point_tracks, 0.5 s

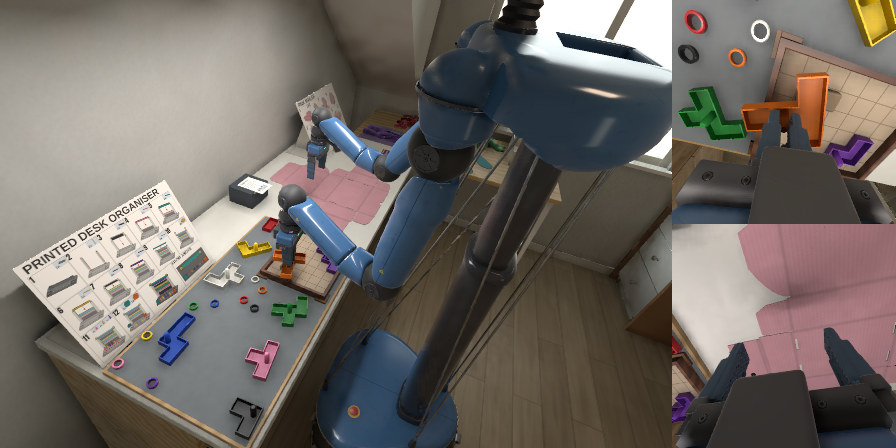R -80 -218 1458, -12 78 61, 39 -53 75, 94. L -144 106 1089, -12 78 61, 28 -56 78, 13. Base. Camera 869, 12 -78 -61
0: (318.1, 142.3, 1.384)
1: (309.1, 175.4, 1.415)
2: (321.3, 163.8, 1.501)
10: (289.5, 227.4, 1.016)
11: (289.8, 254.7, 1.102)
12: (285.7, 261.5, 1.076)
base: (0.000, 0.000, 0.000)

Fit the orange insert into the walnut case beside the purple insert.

10: (311.3, 206.7, 1.109)
11: (310.2, 234.6, 1.190)
12: (306.7, 237.6, 1.176)
